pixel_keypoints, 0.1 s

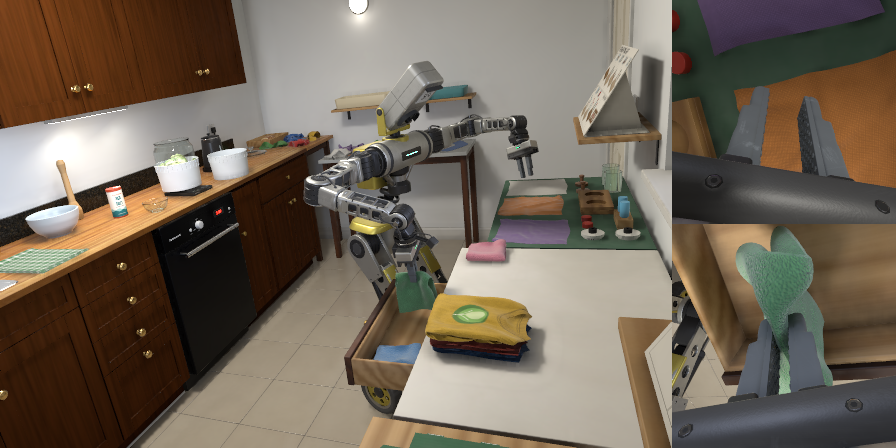R 236 160 1533, 24 86 44, -34 50 -79, 9. L 752 -198 1996, 14 98 -13, -57 18 80, 24. Base. Camera 1501, -14 -94 -31

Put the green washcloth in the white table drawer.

R569528501577576498575581503 L683380500 B500500500
